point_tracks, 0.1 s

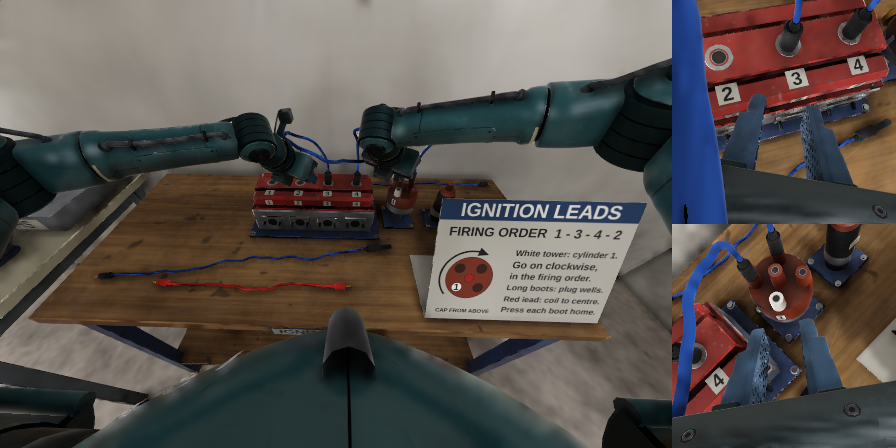R 153 -125 559, 40 14 91, 80 43 -42, 25. L -74 -119 566, 29 10 95, 89 34 -30, 29. Base. Head 2 47. Camera 573, 0 -69 -73
0: (387.4, 152.4, 0.450)
1: (388.1, 169.8, 0.569)
2: (404.7, 175.8, 0.550)
10: (281.1, 157.9, 0.452)
11: (313.9, 178.5, 0.559)
12: (297.4, 173.1, 0.573)
base: (0.000, 0.000, 0.000)
head: (0.039, 0.812)

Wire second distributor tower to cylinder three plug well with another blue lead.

0: (391.3, 161.3, 0.405)
1: (391.5, 178.3, 0.523)
2: (409.7, 185.3, 0.504)
10: (267.0, 160.1, 0.424)
11: (303.8, 181.4, 0.532)
12: (286.4, 176.0, 0.546)
head: (0.040, 0.812)
